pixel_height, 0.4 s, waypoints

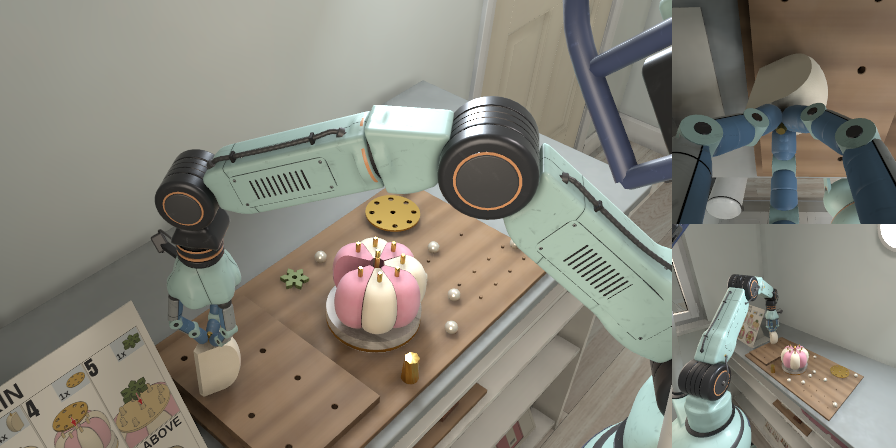R -156 826 729, 0 100 -1, 95 0 30, 2, tips 0 -10 146, 6 3 146, -8 5 146. Base. Camera 970, 1 65 76, 100 -2 0

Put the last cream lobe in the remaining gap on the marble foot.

R208322165500500500498t500512493i484491490m515491490
